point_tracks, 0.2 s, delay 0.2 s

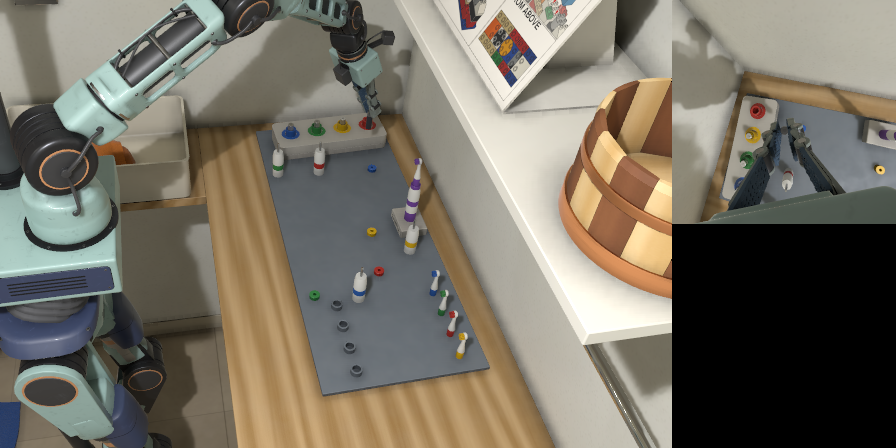R 79 -267 1678, 24 50 83, 64 56 -52, 13. Base. Camera 1132, 6 -72 -69
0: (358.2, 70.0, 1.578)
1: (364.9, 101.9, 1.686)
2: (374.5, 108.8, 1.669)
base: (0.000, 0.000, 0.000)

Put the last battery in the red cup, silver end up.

0: (358.9, 59.0, 1.652)
1: (365.5, 90.0, 1.760)
2: (373.9, 95.5, 1.746)
